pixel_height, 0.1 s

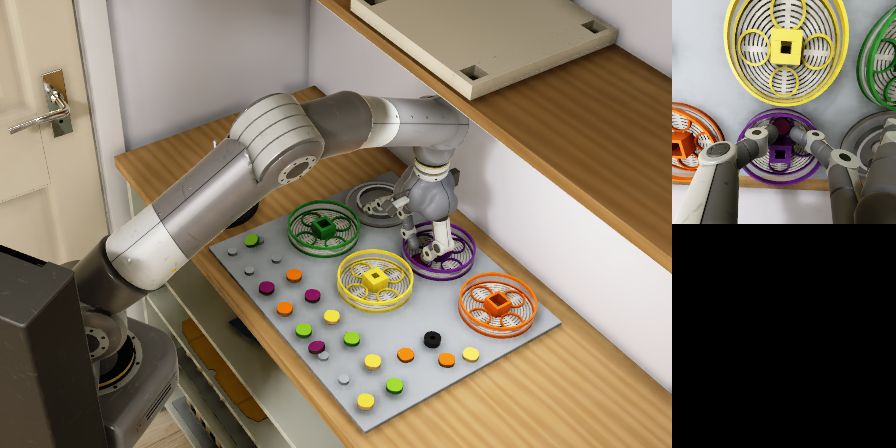R 203 1231 1319, 0 100 0, -57 0 82, 15, tips 0 -20 176, 30 124 157, 0 18 178, -30 125 157. Base. Camera 1283, 3 67 74, 100 -4 0

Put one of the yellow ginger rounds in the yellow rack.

R413241075500500500501t500499500m500500500r500500501 B500500500
